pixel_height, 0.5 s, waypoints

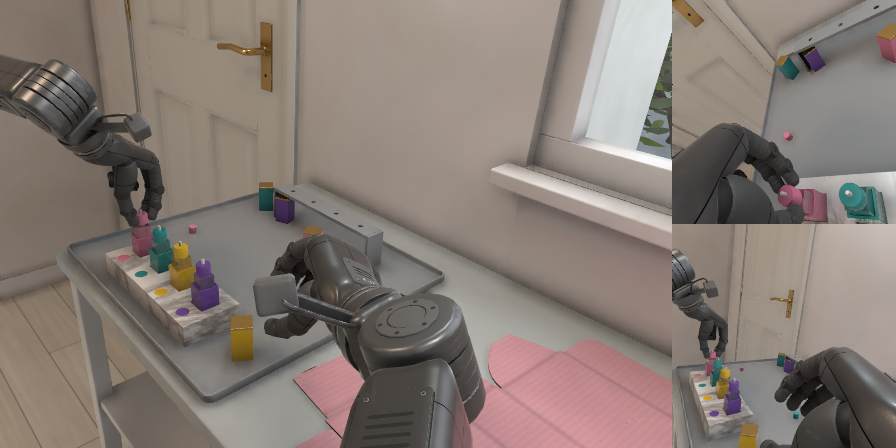R -40 314 461, -54 70 46, 10 -50 86, 36, tips 15 21 124, 21 72 125, 4 72 125, -12 73 122, -28 75 109. L -276 372 758, 1 100 0, -34 0 -94, 16, tips 15 -31 124, 24 -61 126, 6 -63 125, -10 -40 66, -21 -39 60. Base. Camera 472, 2 44 90, 100 -5 0

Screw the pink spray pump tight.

R279298159500501500501t500500500i500500500m500500500r500500500l500501500 L140213101500478501484t502483495i498510496m500508496r500500497l501499497 B500500500
